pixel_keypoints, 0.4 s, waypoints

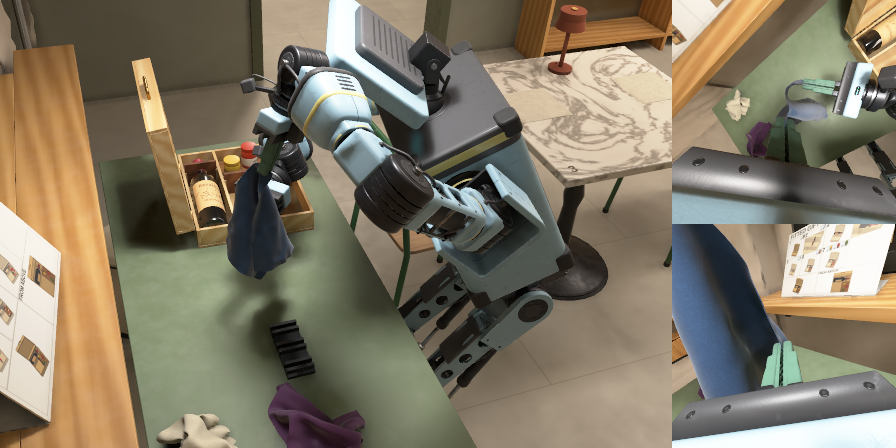R -203 -5 1525, -48 64 -60, -88 -31 36, 2. L -133 -107 1392, -36 81 46, 47 -27 84, 2. Base. Camera 1192, 3 -78 -62

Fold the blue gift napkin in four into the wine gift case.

R427411504409477514402474512 L454355498437431506428435504 B500500500
